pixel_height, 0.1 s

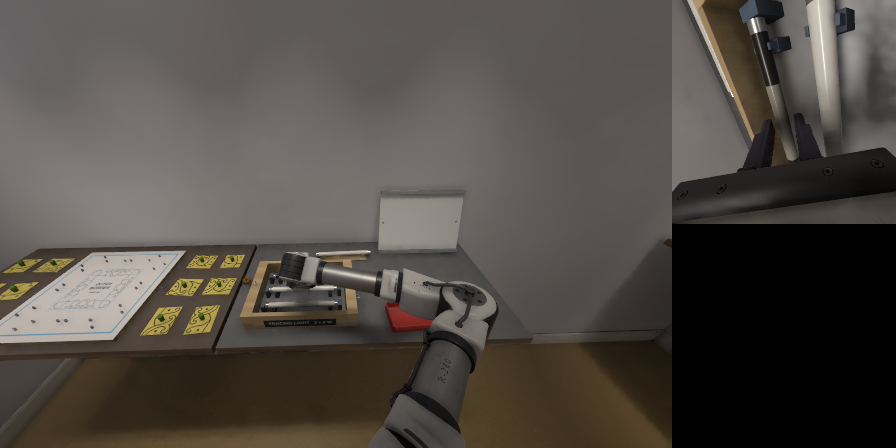R -105 550 539, -2 77 64, 2 64 -77, 26. Base. Camera 592, 0 54 84, 100 0 0

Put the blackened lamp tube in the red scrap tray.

R304274042501500500474 B500500500
